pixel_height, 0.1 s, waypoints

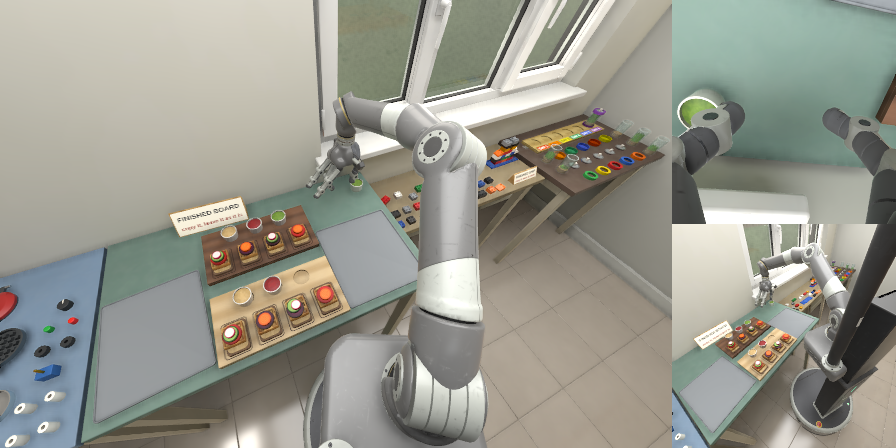R 23 660 712, -5 100 -3, -86 -6 -51, 67, tips 0 -46 176, 30 124 157, 0 44 178, -30 124 157. Base. Camera 778, 0 79 61, 100 0 0

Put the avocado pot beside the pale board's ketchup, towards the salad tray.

R351173108501491500501t500500500i500499501m500500500r500500501
